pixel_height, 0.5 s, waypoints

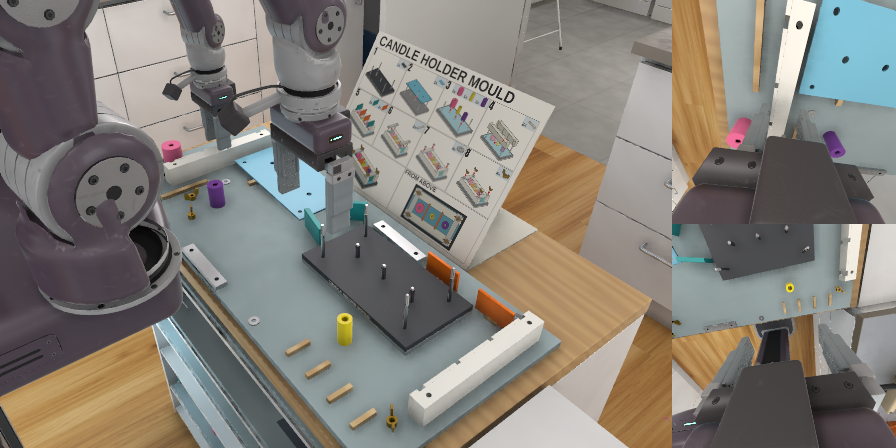R -30 423 603, 0 100 0, 60 0 -80, 94. L -243 609 1090, 1 100 -1, 60 -1 -80, 40. Base. Camera 687, 0 61 80, 100 0 0

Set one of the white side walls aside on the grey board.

R311200264 L217138074502500501500 B500500500
